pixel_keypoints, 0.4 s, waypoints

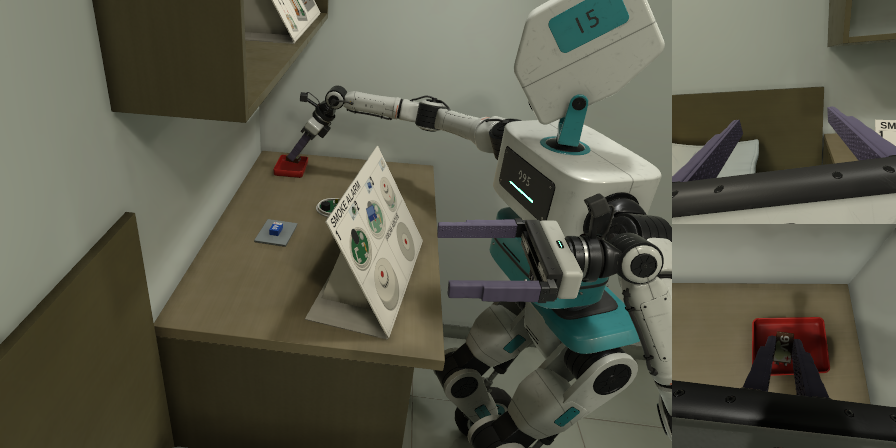R -142 -236 1865, -56 62 55, 30 -47 83, 25. L 168 49 804, -100 0 6, 5 -57 82, 128. Base. Camera 814, 4 -86 -51

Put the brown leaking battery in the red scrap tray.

R475369510455409515457405504 L696549500 B500500500
